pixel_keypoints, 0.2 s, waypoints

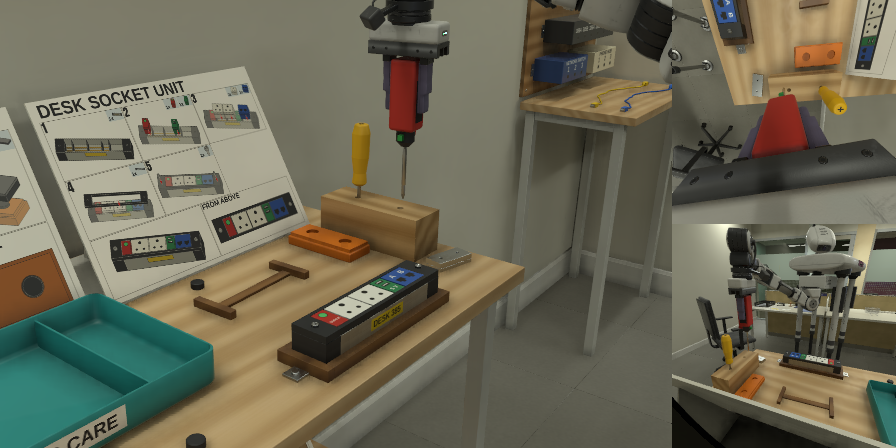R 107 -184 1159, 1 93 37, -87 -18 46, 42. Base. Camera 1281, 1 -94 -35

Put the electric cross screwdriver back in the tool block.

R570202515582324514553317515 B500500500
